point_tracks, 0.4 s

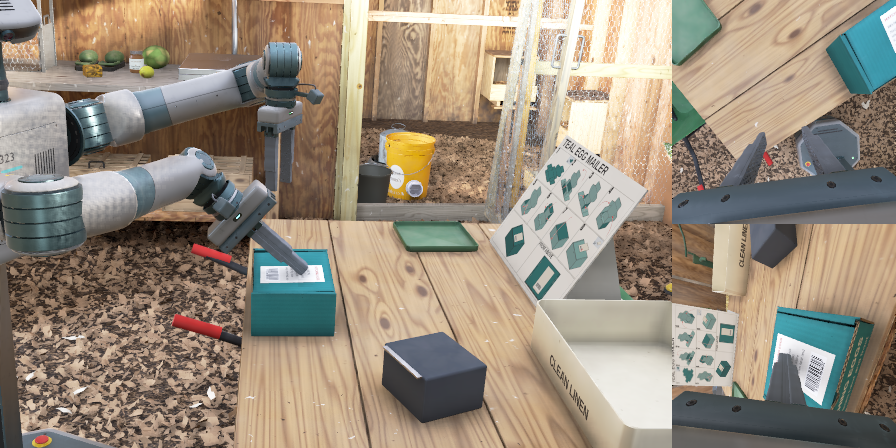R -66 76 1457, 71 63 32, -70 70 16, 0. L -124 -93 1736, -5 94 33, -36 29 -89, 64. Base. Camera 1510, 5 -94 -33
0: (249.6, 223.2, 1.419)
1: (302.4, 261.0, 1.456)
2: (294.8, 268.6, 1.459)
10: (279.3, 125.3, 1.697)
11: (269.5, 184.7, 1.699)
12: (285.9, 175.3, 1.774)
base: (0.000, 0.000, 0.000)

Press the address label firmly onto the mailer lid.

0: (256.3, 218.3, 1.417)
1: (308.7, 256.5, 1.455)
2: (301.1, 264.1, 1.458)
10: (279.4, 125.5, 1.697)
11: (269.6, 184.8, 1.699)
12: (285.9, 175.4, 1.774)
